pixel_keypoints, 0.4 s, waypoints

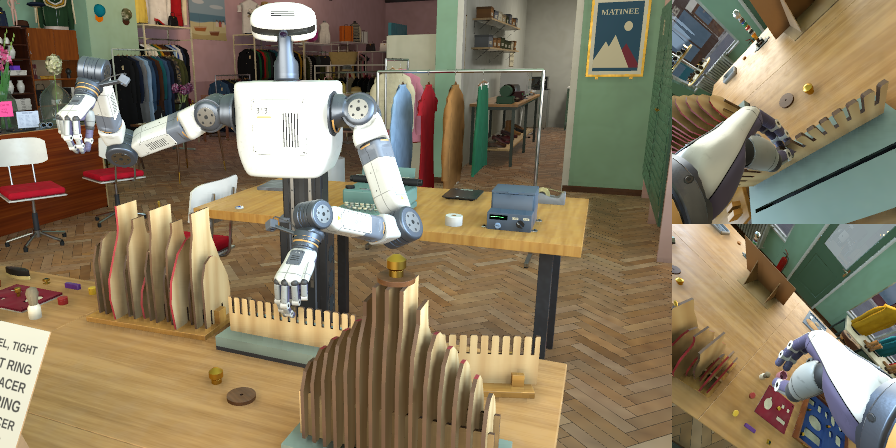R -665 -202 1566, 1 97 26, -24 25 -94, 17, tips 15 31 125, 24 63 126, 6 63 125, -10 40 66, -22 39 60. L -103 193 1335, 3 97 25, 40 -24 89, 1, tips 15 -40 124, 22 -56 125, 5 -56 124, -10 -40 66, -21 -39 59. Base. Camera 637, -1 -97 -26

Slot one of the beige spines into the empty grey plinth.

R243315500254383502243386498t500500500i499501501m500500500r500500500l500500499 L452556500455630498452633503t499492497i500503499m499504498r500500501l500500500 B500500500
